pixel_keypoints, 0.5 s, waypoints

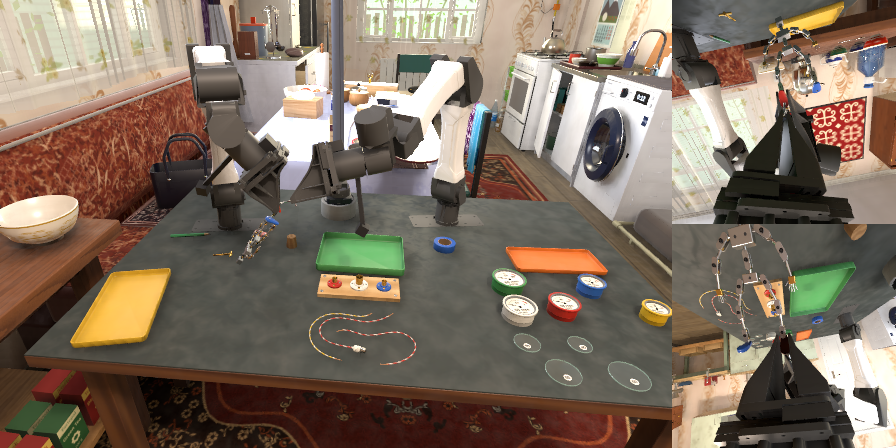R -123 -35 792, 64 65 40, -2 -51 86, 12. L -77 -48 786, -97 20 10, -8 10 -99, 4. Camera 527, 1 -88 -47

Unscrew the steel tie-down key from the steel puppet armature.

R392408500437476506438469495 L519444502461468510460457490
